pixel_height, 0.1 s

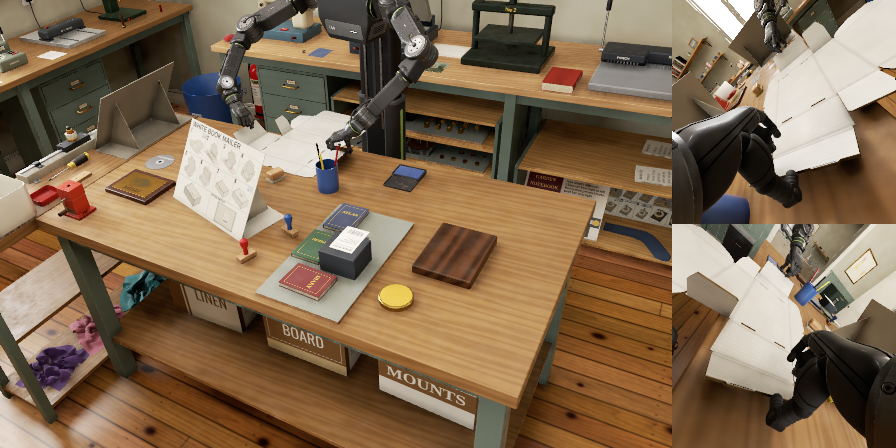R -452 1101 2264, 7 99 -11, 61 -13 -78, 32, tips 11 8 91, 13 68 91, 5 37 63, -8 34 56, -18 33 50. L -73 1104 2011, -13 99 3, 95 13 -27, 32, tips 11 -8 91, 13 -67 91, 5 -37 63, -8 -33 56, -18 -33 50. Base. Camera 1155, -4 58 81, 100 7 0

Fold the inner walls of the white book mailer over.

R256128062497508496493t504507498i500500500m500500500r500500500l500500500 L327147062502492505493t504493498i500500500m500500500r500500500l500500500 B500500500
